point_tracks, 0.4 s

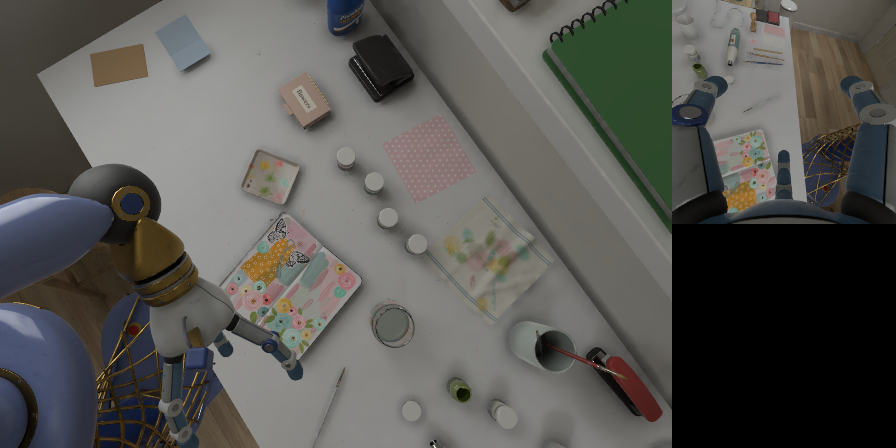R -122 194 444, 33 84 43, -94 28 17, 135, tips 0 -75 147, 65 38 147, -65 38 147. Camera 759, 0 -12 -99
0: (186.3, 308.2, 0.393)
1: (293.8, 368.1, 0.431)
2: (180.4, 393.5, 0.458)
3: (0.000, -0.075, 0.147)
4: (0.065, 0.038, 0.147)
5: (-0.065, 0.038, 0.147)

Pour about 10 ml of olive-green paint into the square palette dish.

0: (252.0, 347.6, 0.414)
1: (343.0, 399.0, 0.452)
2: (266.5, 387.9, 0.514)
3: (0.000, -0.064, 0.147)
4: (0.049, 0.029, 0.147)
5: (-0.049, 0.029, 0.147)
